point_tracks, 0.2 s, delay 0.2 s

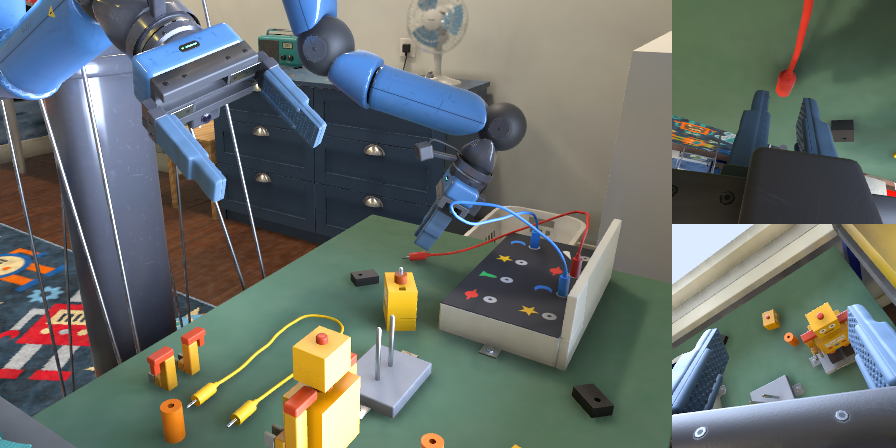R -60 -59 482, 64 72 -25, -73 48 -49, 94. L 152 22 999, -48 79 39, -13 37 -92, 24. Base. Camera 444, 0 -93 -38
0: (179.5, 57.6, 0.512)
1: (314.2, 124.6, 0.510)
2: (205.4, 182.5, 0.455)
10: (463.4, 179.2, 0.953)
11: (423.8, 241.2, 0.979)
12: (423.6, 231.1, 1.020)
base: (0.000, 0.000, 0.000)

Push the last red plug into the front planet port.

0: (179.7, 57.6, 0.512)
1: (314.4, 124.7, 0.510)
2: (205.6, 182.5, 0.455)
10: (460.0, 191.7, 0.961)
11: (421.0, 253.0, 0.987)
12: (421.0, 242.5, 1.028)
